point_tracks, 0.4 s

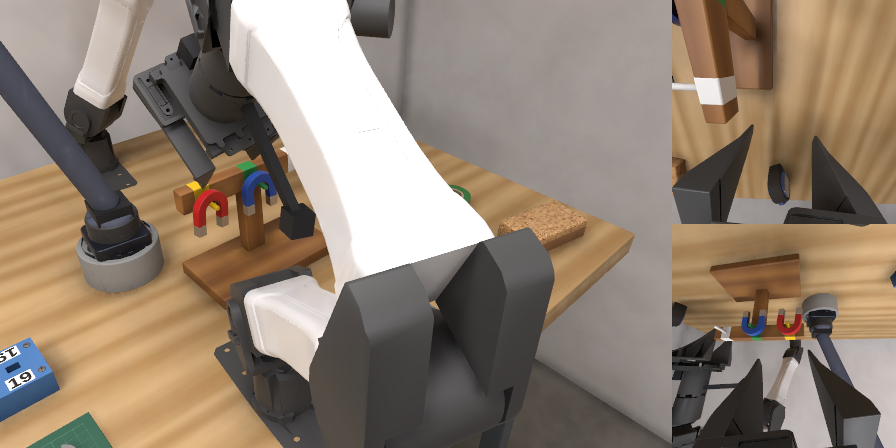R -110 -59 576, -39 20 90, -74 51 -44, 59. L -56 -122 813, 0 84 55, -55 -46 70, 75. Camera 471, 1 -83 -56
0: (258.4, 121.6, 0.468)
1: (258.2, 147.2, 0.593)
2: (193.8, 183.6, 0.558)
10: (292.4, 53.8, 0.747)
11: (279.7, 126.3, 0.846)
12: (312.8, 149.9, 0.780)

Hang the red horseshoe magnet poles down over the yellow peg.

done
